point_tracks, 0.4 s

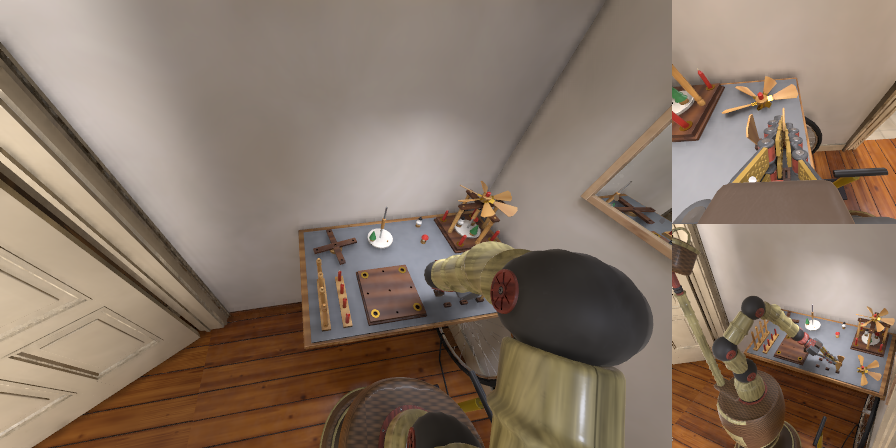R 516 227 773, 81 29 51, 15 74 -66, 2. Base. Camera 825, 0 -69 -72
0: (466.9, 283.2, 0.712)
1: (482.7, 285.7, 0.780)
2: (486.4, 291.6, 0.766)
base: (0.000, 0.000, 0.000)

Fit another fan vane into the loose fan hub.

0: (481.3, 268.0, 0.667)
1: (493.0, 279.2, 0.737)
2: (494.8, 285.2, 0.725)
